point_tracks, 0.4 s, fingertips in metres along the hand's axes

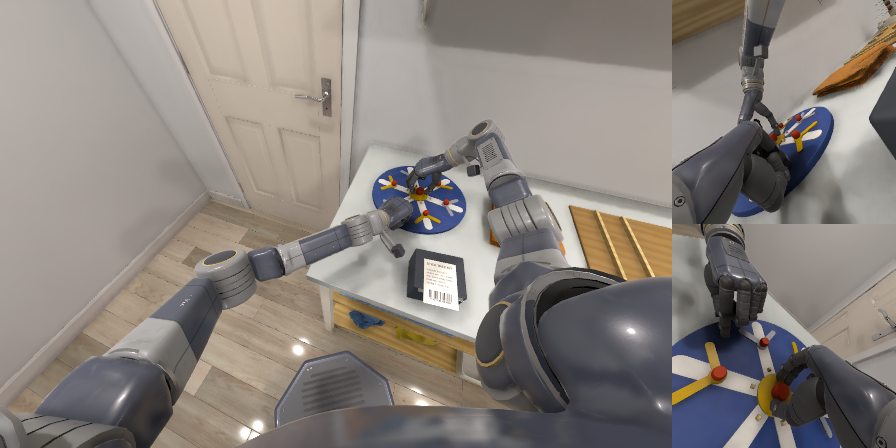R 289 -117 773, 0 60 80, -98 -18 13, 28, tips 15 25 125, 24 68 126, 6 68 125, -10 40 66, -22 39 60. L 221 -14 717, 42 23 88, -64 76 11, 0, tips 21 -44 80, 17 -50 125, 6 -43 74, -10 -40 66, -22 -38 60. Base. Head -12 53. Camera 585, 0 -60 -80
0: (430.7, 160.5, 0.677)
1: (425.8, 190.2, 0.770)
2: (411.7, 188.1, 0.776)
3 thumb: (0.015, 0.025, 0.125)
4 index: (0.024, 0.068, 0.126)
5 middle: (0.006, 0.068, 0.125)
6 ring: (-0.010, 0.040, 0.066)
7 little: (-0.022, 0.039, 0.060)
10: (397.5, 208.0, 0.611)
11: (401.8, 221.1, 0.718)
12: (406.1, 216.4, 0.716)
13 thumb: (0.021, -0.044, 0.080)
14 index: (0.017, -0.050, 0.125)
15 middle: (0.006, -0.043, 0.074)
16 ring: (-0.010, -0.040, 0.066)
17 little: (-0.022, -0.038, 0.060)
base: (0.000, 0.000, 0.000)
head: (-0.210, 0.926)

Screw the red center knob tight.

0: (431.0, 160.7, 0.678)
1: (425.8, 190.1, 0.771)
2: (412.7, 188.3, 0.777)
3 thumb: (0.015, 0.028, 0.125)
4 index: (0.024, 0.065, 0.126)
5 middle: (0.006, 0.065, 0.125)
7 little: (-0.021, 0.039, 0.059)
10: (397.0, 210.0, 0.620)
11: (400.8, 223.0, 0.727)
12: (405.0, 218.3, 0.725)
14 index: (0.016, -0.055, 0.126)
16 ring: (-0.010, -0.041, 0.066)
